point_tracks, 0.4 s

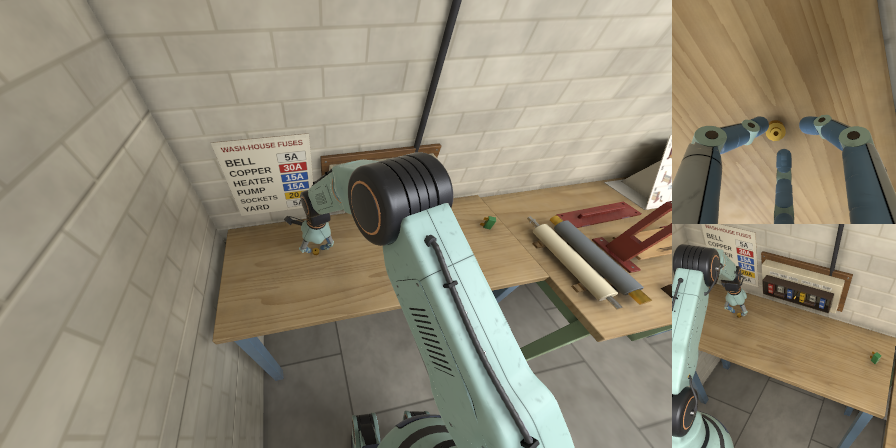R -74 73 844, -10 53 84, 70 -57 44, 39, tips 0 -28 147, 24 14 146, -24 14 146. Base. Head -3 48. Camera 1535, 0 -67 -75
0: (315.1, 226.0, 0.743)
1: (307.6, 248.8, 0.831)
2: (320.0, 238.6, 0.857)
3: (0.000, -0.028, 0.147)
4: (0.024, 0.014, 0.146)
5: (-0.024, 0.014, 0.146)
base: (0.000, 0.000, 0.000)
head: (-0.044, 0.842)

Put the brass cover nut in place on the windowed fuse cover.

0: (311.8, 222.2, 0.748)
1: (307.9, 250.2, 0.823)
2: (320.3, 240.2, 0.852)
